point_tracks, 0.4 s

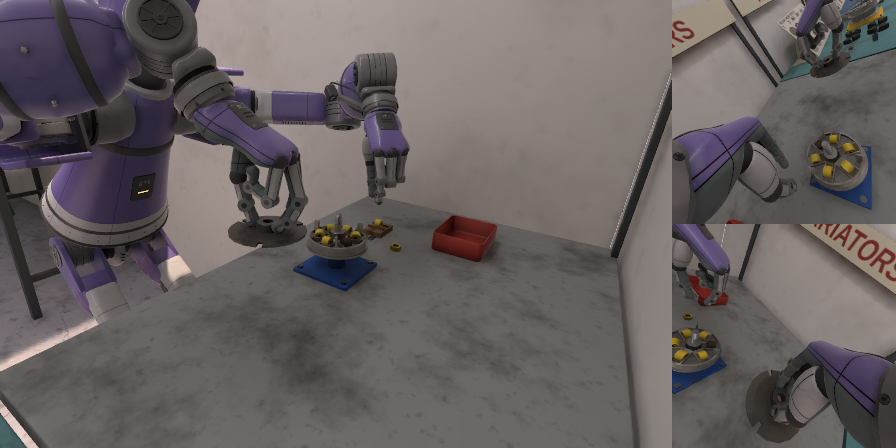R -83 -7 455, -4 92 38, 97 13 -22, 20, tips 15 28 124, 24 64 125, 6 64 125, -10 44 55. L 70 -54 656, -4 92 38, -22 -38 90, 8, tips 15 -30 124, 15 -63 126, 6 -43 74, -10 -40 66. Base. Camera 327, 4 -93 -37
0: (263.7, 115.1, 0.410)
1: (251.5, 214.9, 0.459)
2: (282.1, 219.2, 0.451)
3: (0.015, 0.028, 0.124)
4: (0.024, 0.064, 0.125)
5: (0.006, 0.064, 0.125)
6: (-0.010, 0.044, 0.055)
10: (381.2, 122.0, 0.610)
11: (372.7, 189.9, 0.668)
12: (377.7, 194.8, 0.643)
13: (0.015, -0.030, 0.124)
14: (0.015, -0.063, 0.126)
15: (0.006, -0.043, 0.074)
16: (-0.010, -0.040, 0.066)
base: (0.000, 0.000, 0.000)

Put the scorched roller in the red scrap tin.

0: (263.6, 114.5, 0.409)
1: (256.9, 215.2, 0.458)
2: (276.4, 217.9, 0.452)
3: (0.017, 0.049, 0.118)
4: (0.022, 0.053, 0.122)
5: (0.006, 0.054, 0.121)
10: (365.5, 126.3, 0.583)
11: (364.4, 197.1, 0.640)
12: (357.0, 201.7, 0.616)
13: (0.015, -0.030, 0.125)
14: (0.015, -0.064, 0.126)
15: (0.006, -0.044, 0.075)
